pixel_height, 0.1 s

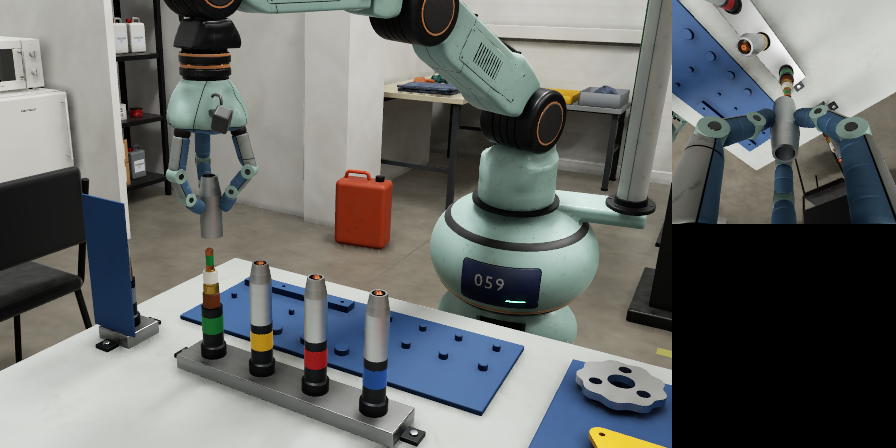R -150 236 790, 0 100 0, -99 0 16, 20, tips 0 -18 145, 16 10 146, -15 9 146. Base. Camera 469, 1 32 95, 100 -2 0

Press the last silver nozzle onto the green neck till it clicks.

R208204227500500500485t500521488i473485482m526484481 B500500500
